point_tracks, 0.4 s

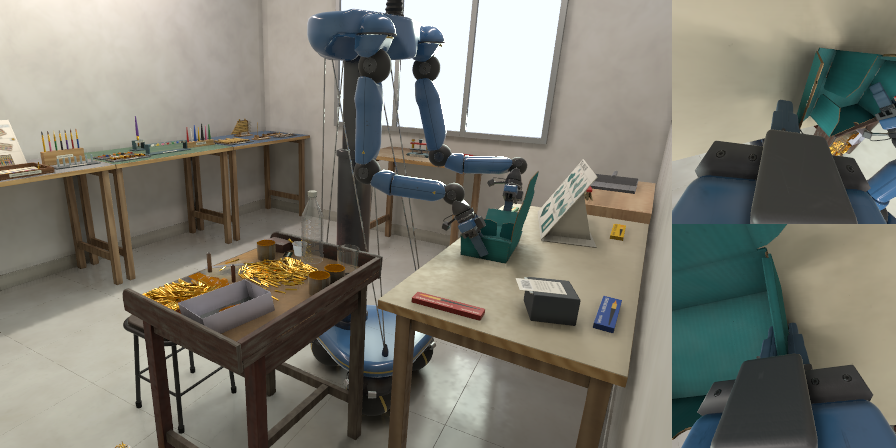R 509 93 1603, 47 88 -1, -50 26 -83, 15. L 691 -29 1897, -28 95 -16, -42 -27 -86, 0. Base. Camera 596, 2 -95 -30
0: (466.5, 219.3, 1.604)
1: (484.2, 248.6, 1.618)
2: (481.7, 251.8, 1.589)
10: (511.2, 188.4, 1.917)
11: (504.6, 215.2, 1.889)
12: (505.1, 216.6, 1.906)
base: (0.000, 0.000, 0.000)

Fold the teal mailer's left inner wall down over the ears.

0: (466.0, 222.7, 1.607)
1: (484.1, 251.8, 1.619)
2: (481.6, 255.0, 1.590)
10: (510.4, 184.0, 1.879)
11: (503.2, 209.4, 1.830)
12: (504.7, 214.2, 1.882)
